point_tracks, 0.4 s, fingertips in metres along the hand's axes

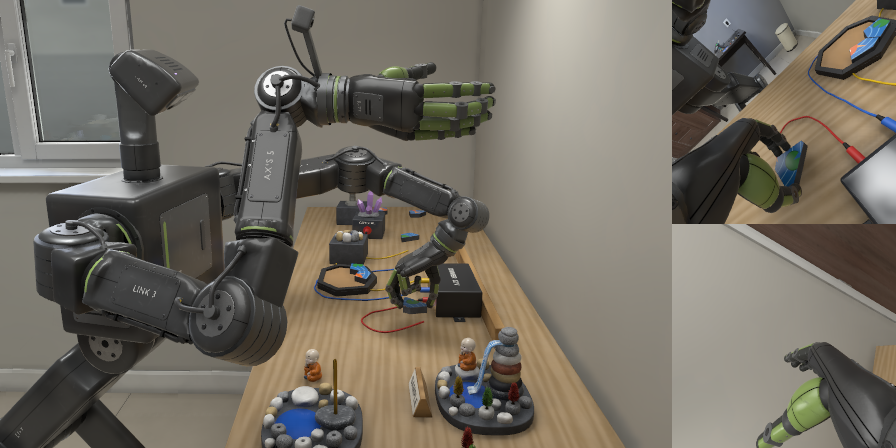R 152 -183 804, 88 -28 38, 47 45 -76, 96, tips 15 -12 123, 21 106 124, 4 106 125, -13 107 122, -28 104 102. L 166 163 1326, 3 96 28, 98 2 -18, 46, tips 15 -17 124, 24 -78 126, 6 -77 125, -10 -40 59, -22 -40 54. Base. Camera 579, -1 -96 -27
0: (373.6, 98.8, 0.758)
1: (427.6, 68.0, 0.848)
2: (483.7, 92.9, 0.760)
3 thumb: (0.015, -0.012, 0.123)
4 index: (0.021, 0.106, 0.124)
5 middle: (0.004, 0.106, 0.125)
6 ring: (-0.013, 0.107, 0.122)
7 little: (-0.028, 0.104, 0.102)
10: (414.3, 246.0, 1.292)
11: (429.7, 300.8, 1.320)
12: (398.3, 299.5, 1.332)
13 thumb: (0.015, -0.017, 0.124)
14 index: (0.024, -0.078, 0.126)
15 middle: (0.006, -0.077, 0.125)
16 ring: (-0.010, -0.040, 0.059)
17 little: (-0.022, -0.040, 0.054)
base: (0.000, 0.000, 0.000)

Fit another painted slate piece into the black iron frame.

0: (372.4, 98.3, 0.759)
1: (426.5, 67.5, 0.849)
2: (482.4, 92.3, 0.761)
10: (386.0, 221.4, 1.314)
11: (410.5, 269.3, 1.351)
12: (389.0, 277.4, 1.342)
13 thumb: (0.015, -0.024, 0.123)
14 index: (0.023, -0.074, 0.125)
15 middle: (0.006, -0.073, 0.124)
16 ring: (-0.010, -0.041, 0.058)
17 little: (-0.022, -0.042, 0.052)
